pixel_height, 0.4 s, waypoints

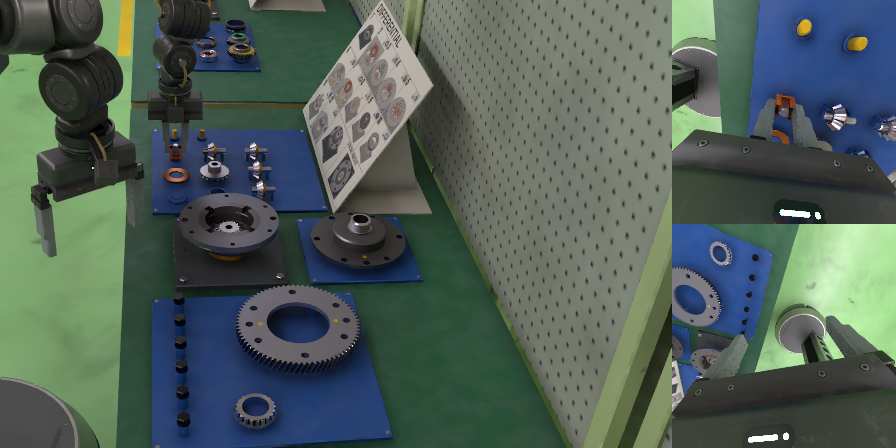R -254 675 967, 0 100 0, -75 0 -66, 110. L -258 952 1699, 0 100 0, 99 0 17, 25. Base. Camera 987, 5 55 83, 100 -9 0

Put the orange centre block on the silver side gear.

L175130070500500500495 B500500500
